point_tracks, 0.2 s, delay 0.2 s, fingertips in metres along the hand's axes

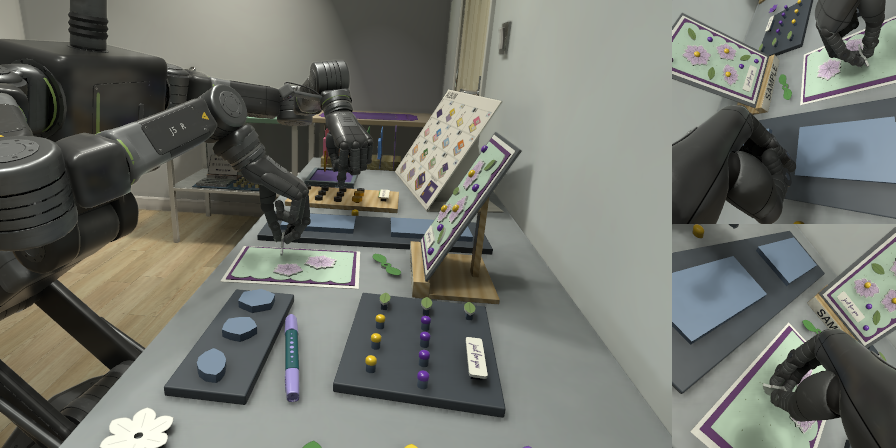R -91 16 818, -6 95 31, 99 1 16, 0, tips 15 41 125, 23 55 126, 6 55 125, -10 41 62, -22 39 56. L 12 -85 969, -2 95 32, -42 -30 86, 0, tips 21 -44 80, 17 -48 124, 7 -44 74, -10 -40 66, -22 -39 60. Base. Camera 325, 3 -95 -32
0: (283.2, 162.5, 0.781)
1: (275.4, 232.7, 0.816)
2: (287.3, 232.8, 0.819)
3 thumb: (0.015, 0.041, 0.125)
4 index: (0.023, 0.055, 0.126)
5 middle: (0.006, 0.055, 0.125)
6 ring: (-0.010, 0.041, 0.062)
7 little: (-0.022, 0.039, 0.056)
10: (342.6, 119.8, 0.931)
11: (338.8, 179.5, 0.978)
12: (343.0, 181.8, 0.961)
13 thumb: (0.021, -0.044, 0.080)
14 index: (0.017, -0.048, 0.124)
15 middle: (0.007, -0.044, 0.074)
16 ring: (-0.010, -0.040, 0.066)
17 little: (-0.022, -0.039, 0.060)
base: (0.000, 0.000, 0.000)

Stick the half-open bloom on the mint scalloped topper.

0: (283.0, 162.6, 0.783)
1: (277.1, 232.9, 0.818)
2: (289.0, 232.6, 0.821)
3 thumb: (0.015, 0.046, 0.123)
4 index: (0.023, 0.052, 0.124)
5 middle: (0.006, 0.052, 0.124)
7 little: (-0.021, 0.040, 0.056)
10: (342.6, 119.8, 0.931)
11: (338.7, 179.5, 0.978)
12: (343.0, 181.8, 0.961)
13 thumb: (0.021, -0.045, 0.081)
14 index: (0.017, -0.047, 0.124)
16 ring: (-0.010, -0.039, 0.067)
17 little: (-0.022, -0.038, 0.060)
